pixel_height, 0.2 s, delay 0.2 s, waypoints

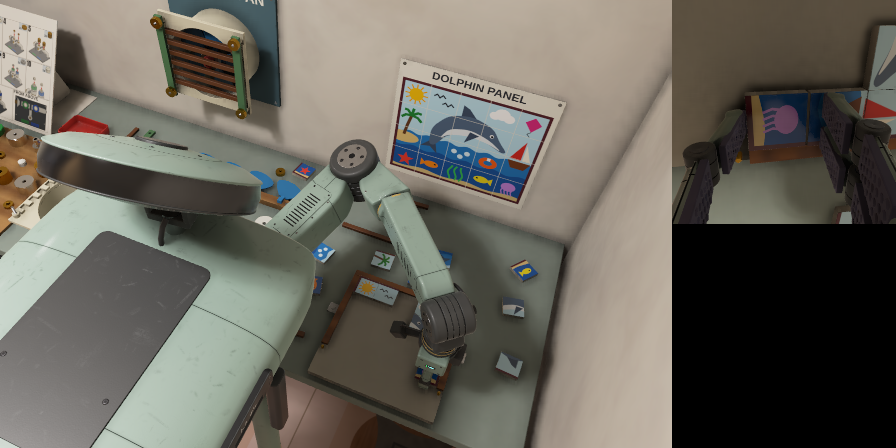R 221 1000 505, 7 99 15, 38 -17 91, 54. Base. Camera 1040, 3 76 65, 100 -4 0

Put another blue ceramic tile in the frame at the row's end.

R430365039 B500500500
